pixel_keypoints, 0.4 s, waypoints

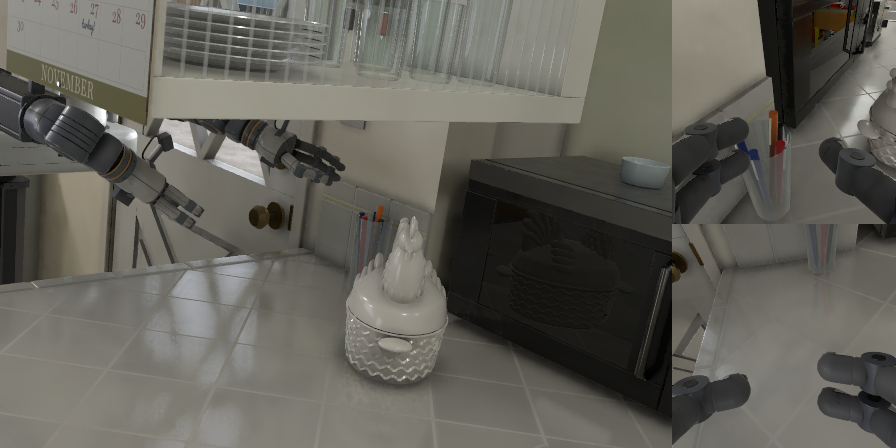R -250 -22 1347, 52 44 74, 63 39 -67, 37, tips 0 -28 129, 12 27 130, -12 27 131. L -12 -93 1513, 87 48 -11, -29 31 -91, 44, tips 0 31 146, 12 -30 147, -12 -30 147. Camera 1436, 13 -96 -26

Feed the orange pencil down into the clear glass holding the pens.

R300427500342469500359489500t500500500i500500500m500500500 L436379499485431498496417501t500500500i500500500m500500500
